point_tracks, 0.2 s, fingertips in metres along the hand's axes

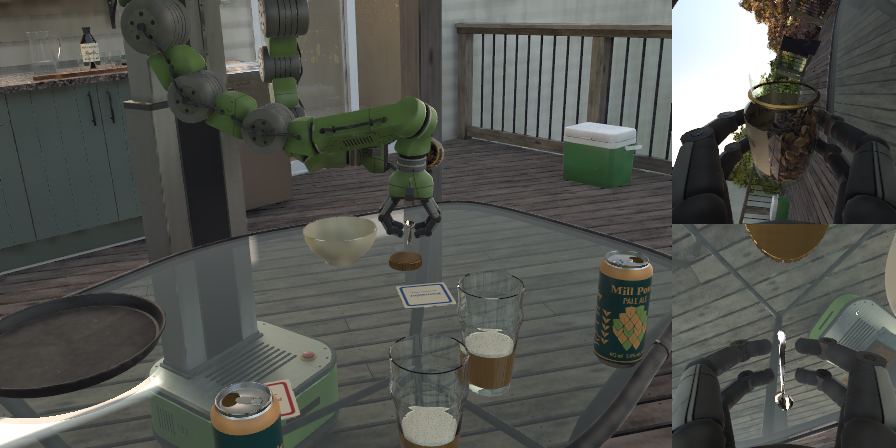R 156 22 1424, 1 91 41, -99 -3 10, 22, tips 18 -19 131, 18 19 130, -18 19 130, -18 -19 131. L 209 -163 1542, 100 1 -3, 0 100 10, 66, tips 19 41 146, 18 -41 146, -18 -42 146, -18 40 146. Camera 518, -5 -94 -33
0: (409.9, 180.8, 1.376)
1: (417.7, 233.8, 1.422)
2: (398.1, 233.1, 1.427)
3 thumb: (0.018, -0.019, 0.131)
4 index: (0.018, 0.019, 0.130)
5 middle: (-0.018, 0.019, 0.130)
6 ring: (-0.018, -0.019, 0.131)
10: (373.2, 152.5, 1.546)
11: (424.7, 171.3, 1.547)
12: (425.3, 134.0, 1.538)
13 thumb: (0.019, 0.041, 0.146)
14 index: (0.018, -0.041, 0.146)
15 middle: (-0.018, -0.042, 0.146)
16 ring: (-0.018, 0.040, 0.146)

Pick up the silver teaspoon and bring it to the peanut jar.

0: (411.6, 185.1, 1.381)
1: (418.4, 238.0, 1.427)
2: (399.0, 236.8, 1.432)
3 thumb: (0.018, -0.019, 0.130)
6 ring: (-0.018, -0.019, 0.130)
10: (373.3, 152.3, 1.546)
11: (424.8, 167.9, 1.546)
12: (425.3, 137.0, 1.539)
13 thumb: (0.019, 0.002, 0.134)
14 index: (0.018, 0.010, 0.127)
15 middle: (-0.018, 0.010, 0.127)
16 ring: (-0.018, -0.009, 0.128)
